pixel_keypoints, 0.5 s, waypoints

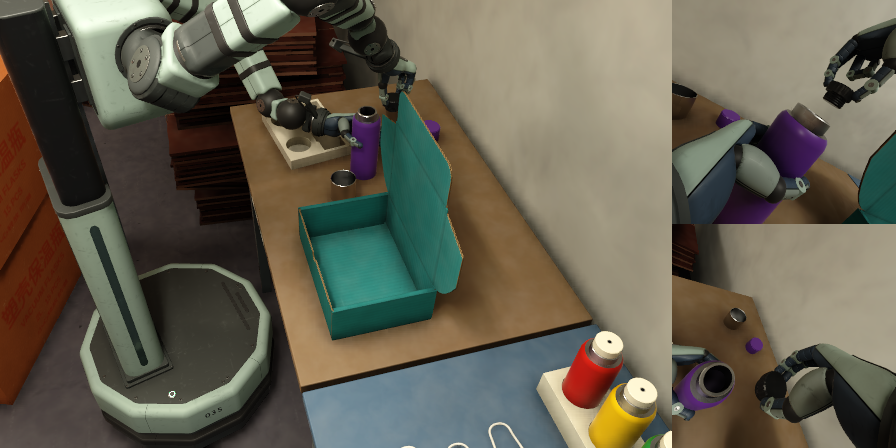R 119 -263 1269, 0 71 70, 74 -48 48, 32, tips 13 16 105, 20 60 106, 5 60 105, -8 36 47. L 74 -185 1360, 54 65 -53, -84 38 -38, 43, tips 13 -12 104, 17 -68 105, 4 -67 105, -11 -70 102. Base. Camera 1673, 1 -71 -71

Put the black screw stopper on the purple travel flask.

R535220514533307513533292514t502513497i499493499m500496499r500500500 L503329500524380502541369498t502461487i500523496m500511498r500507499 B500500500
